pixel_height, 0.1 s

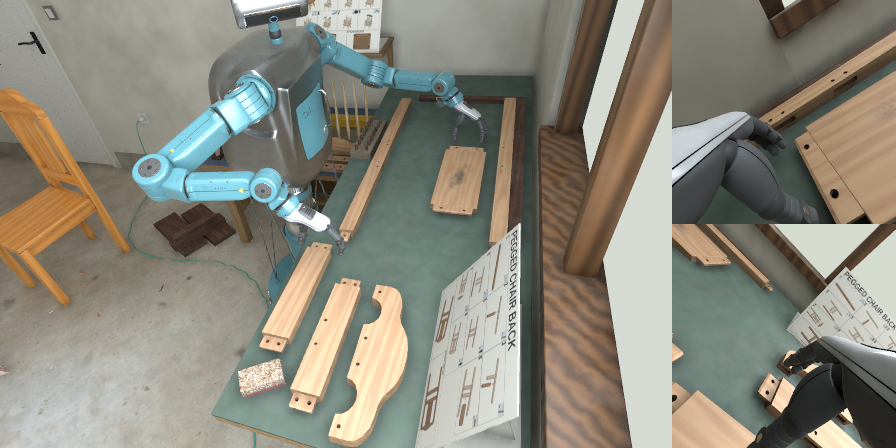R -139 768 811, 0 100 0, 94 0 -33, 96, tips 15 -12 123, 21 106 124, 4 106 125. L 388 854 1403, -6 98 -20, -96 0 29, 79, tips 15 0 125, 21 -94 125, 4 -94 125. Base. Camera 896, -8 65 75, 99 13 0

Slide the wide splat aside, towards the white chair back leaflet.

R320244128 L467142024500500500501t500501500i500500500m500500500 B500500500
